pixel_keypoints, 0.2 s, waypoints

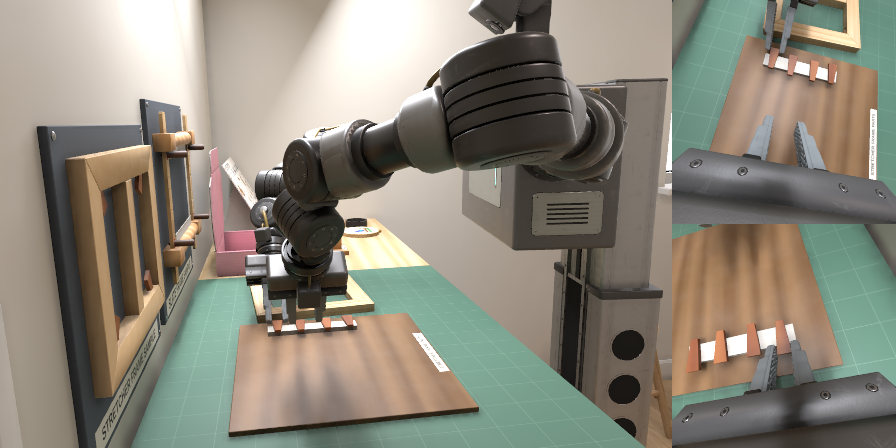R -111 173 992, 11 87 -48, -99 5 -13, 19. L -47 139 816, -6 69 72, 99 -6 13, 29. Base. Camera 388, -3 -98 -19

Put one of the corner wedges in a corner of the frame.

R438532500446616498434616501 B500500500
